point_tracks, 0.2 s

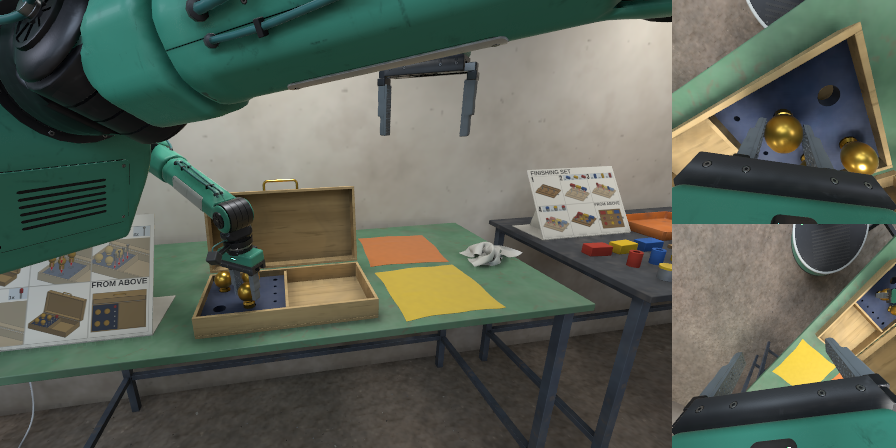R 131 -145 506, 2 95 30, -87 -14 48, 110. L -226 173 853, 5 93 37, -87 -14 47, 48. Base. Camera 494, -2 -95 -30
0: (427.1, 37.8, 0.470)
1: (467.3, 126.8, 0.475)
2: (381.6, 126.9, 0.538)
10: (238.6, 248.5, 0.809)
11: (236.4, 287.9, 0.869)
12: (256.3, 294.1, 0.837)
base: (0.000, 0.000, 0.000)

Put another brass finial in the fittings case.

0: (427.1, 37.9, 0.470)
1: (467.4, 126.8, 0.475)
2: (381.7, 127.0, 0.538)
10: (238.7, 250.9, 0.811)
11: (237.4, 290.3, 0.870)
12: (255.5, 296.0, 0.840)
